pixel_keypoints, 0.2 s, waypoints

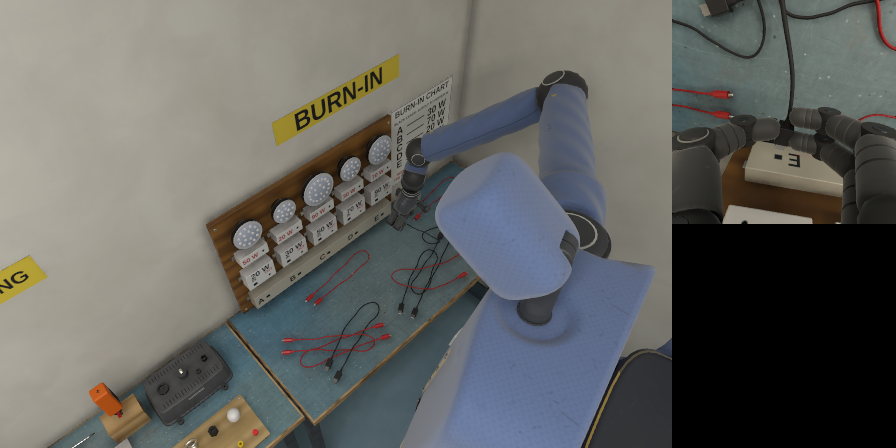R 245 -12 1792, -3 54 84, -66 62 -42, 9, tips 0 -15 158, 15 15 157, -15 16 161. Base. Camera 1424, -8 -68 -73

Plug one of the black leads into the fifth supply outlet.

R566472516561497514559501517t500513492i500495497m500485493 B500500500
